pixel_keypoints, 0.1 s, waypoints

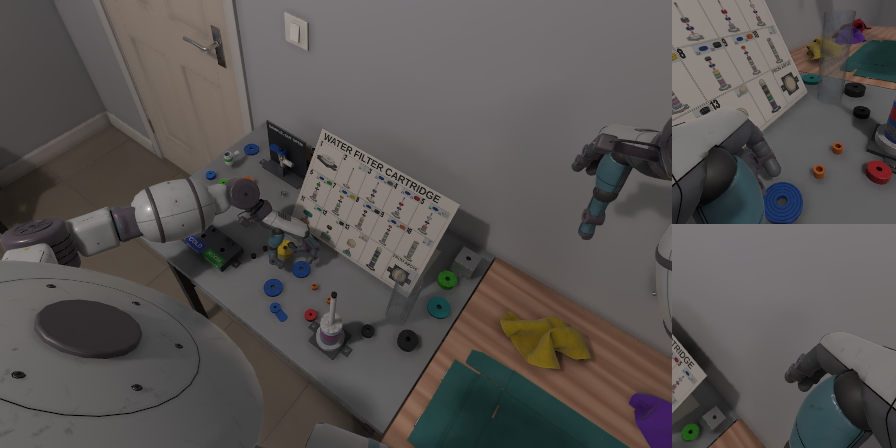R 403 -47 674, -4 59 81, 31 -76 57, 119, tips 21 -14 152, 30 130 154, 6 130 155. L -115 111 1183, 6 90 44, -98 14 -15, 37, tips 22 -18 143, 22 -98 144, 9 -54 92. Base. Camera 1063, 4 -59 -81

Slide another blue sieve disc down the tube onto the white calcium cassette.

R793371501749504500747411501 L456501501452560502469555501t501498497i501502497m500500500 B500500500
